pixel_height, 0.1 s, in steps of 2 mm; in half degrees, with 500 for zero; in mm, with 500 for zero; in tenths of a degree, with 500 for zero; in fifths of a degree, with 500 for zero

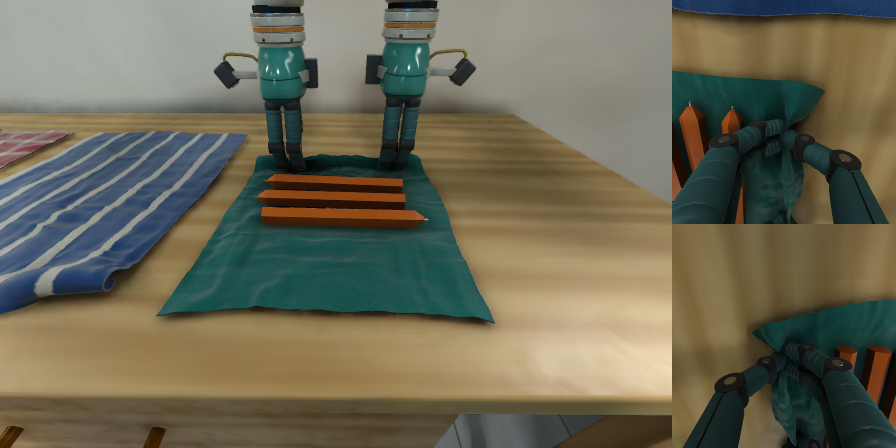R 83 172 381, 0 100 0, -6 0 -100, 0, tips 0 -6 146, 12 6 147, -12 5 147. L -64 176 380, 1 100 0, 5 0 100, 0, tips 0 6 142, 12 -7 144, -12 -7 144. Base. Head 0 38. Camera 972, 0 61 79, 100 0 0

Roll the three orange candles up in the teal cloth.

R392149408502500499500t500516492i500488494m500487494 L291152407503500499500t500494498i500505498m500505499 B500500500
